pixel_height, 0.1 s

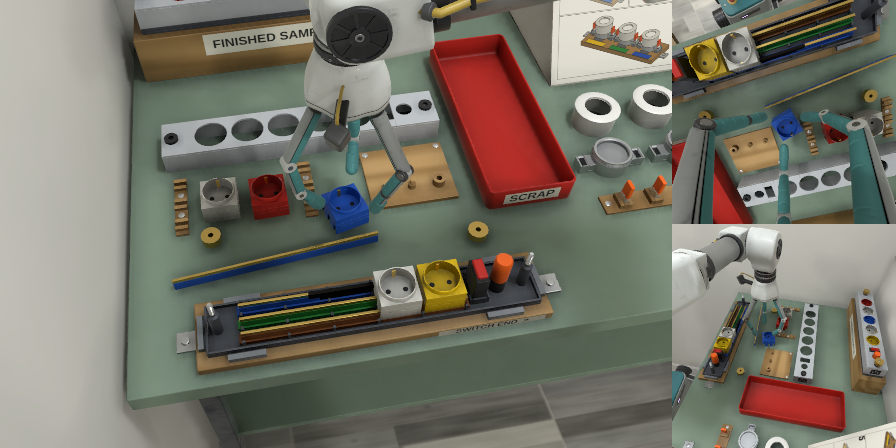R 2 579 476, 0 100 0, -80 0 60, 58, tips 0 -36 199, 30 18 199, -30 18 199. Camera 645, -2 80 59, 100 2 0

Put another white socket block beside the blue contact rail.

R368215085500512500501t500500501i501500500m499500500
